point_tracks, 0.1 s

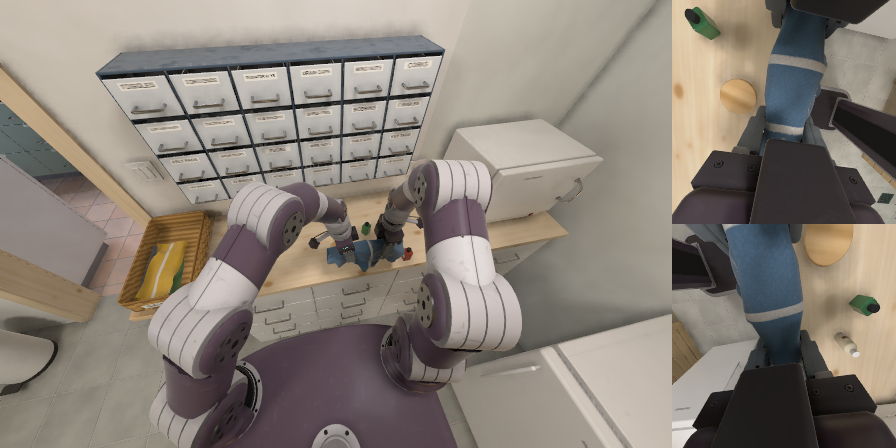R 164 77 780, -7 63 77, -19 -77 61, 44. L 44 94 765, 24 57 79, 20 76 -61, 48. Base. Head -11 52. Camera 829, 0 -62 -78
0: (391.0, 223.3, 0.688)
1: (385.0, 252.8, 0.761)
2: (379.2, 237.7, 0.800)
10: (340.3, 231.6, 0.671)
11: (350.3, 259.2, 0.744)
12: (345.7, 242.5, 0.786)
base: (0.000, 0.000, 0.000)
head: (-0.200, 0.899)

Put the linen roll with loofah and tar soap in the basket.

0: (390.9, 223.2, 0.688)
1: (384.9, 252.4, 0.761)
2: (379.2, 237.9, 0.799)
10: (340.2, 231.6, 0.670)
11: (350.2, 258.8, 0.745)
12: (345.8, 242.9, 0.785)
base: (-0.002, 0.008, 0.001)
